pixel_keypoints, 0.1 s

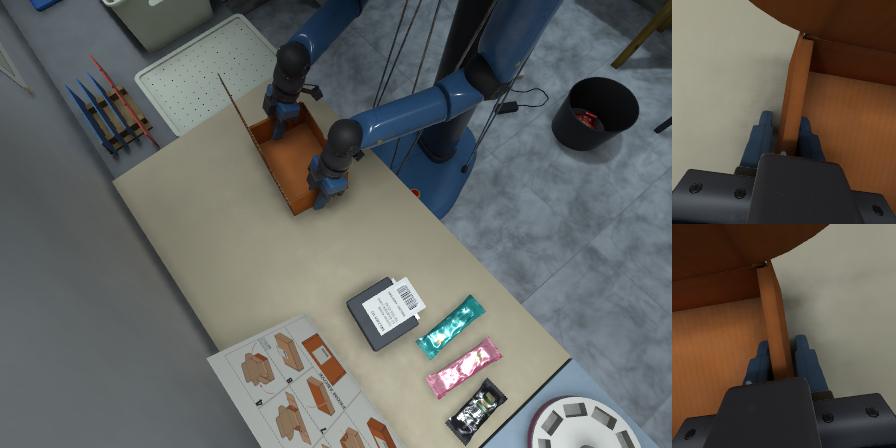R -168 -257 981, -33 49 81, -50 -81 30, 26. L -50 -62 908, -32 51 80, -47 -82 33, 26. Base. Camera 1617, -5 -33 -94

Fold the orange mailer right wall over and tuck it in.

R449314506442372505435353504 L495420507475453505484475505 B500500500
